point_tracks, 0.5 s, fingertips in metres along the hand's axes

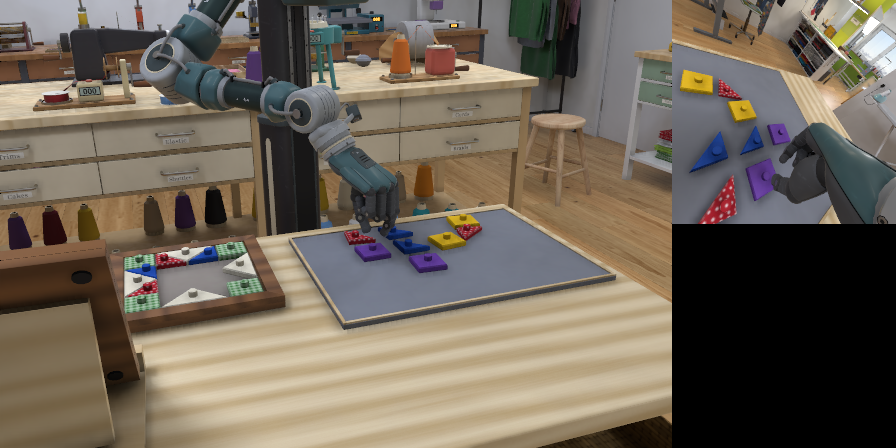R 66 5 1067, 4 93 36, 85 16 -50, 8, tips 15 30 124, 15 63 125, 6 44 74, -10 40 66, -22 39 60. Base. Camera 458, -2 -93 -36
0: (373.2, 156.7, 1.023)
1: (367.0, 224.7, 1.074)
2: (381.8, 227.4, 1.060)
3 thumb: (0.015, 0.030, 0.124)
4 index: (0.015, 0.063, 0.125)
5 middle: (0.006, 0.044, 0.074)
6 ring: (-0.010, 0.040, 0.066)
7 little: (-0.022, 0.039, 0.060)
base: (0.000, 0.000, 0.000)

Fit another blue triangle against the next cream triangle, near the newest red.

0: (408.3, 158.8, 1.046)
1: (400.6, 225.4, 1.096)
2: (416.0, 227.6, 1.084)
7 little: (-0.021, 0.039, 0.059)
